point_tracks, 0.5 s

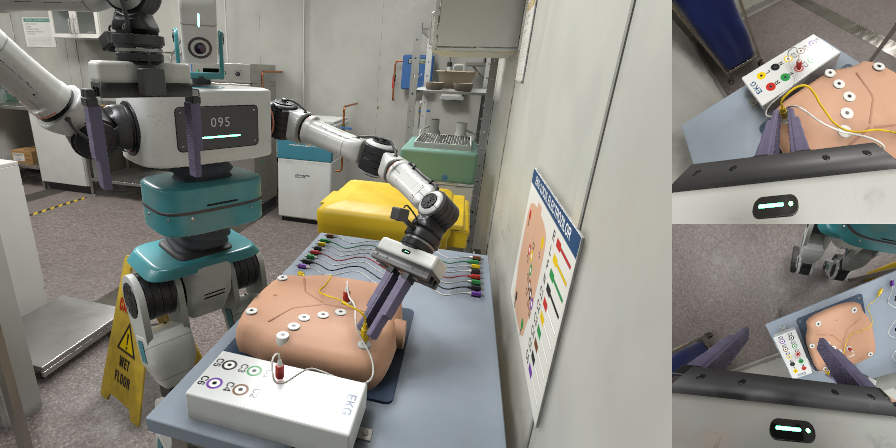R -288 -78 676, -3 94 34, 74 -21 65, 128. L 59 187 767, -53 82 -21, -68 -27 68, 14. Base. Camera 538, 3 -94 -34
0: (143.5, 94.1, 0.636)
1: (101.4, 180.1, 0.628)
2: (196.7, 167.7, 0.724)
10: (401.6, 270.8, 0.792)
11: (361.3, 323.5, 0.778)
12: (375.1, 331.7, 0.755)
base: (0.000, 0.000, 0.000)

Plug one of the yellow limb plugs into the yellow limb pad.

0: (143.4, 94.3, 0.636)
1: (101.2, 180.3, 0.628)
2: (196.6, 167.9, 0.724)
10: (401.6, 275.4, 0.795)
11: (364.6, 330.0, 0.778)
12: (372.8, 334.9, 0.764)
